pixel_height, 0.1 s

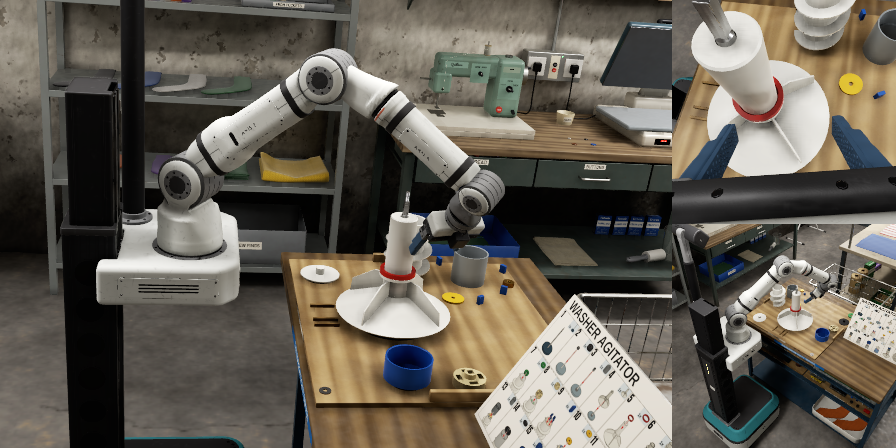R 271 691 1637, -23 78 58, 93 0 37, 92. Base. Camera 917, 3 37 93, 100 -9 0

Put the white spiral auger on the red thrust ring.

R453236239487508496500
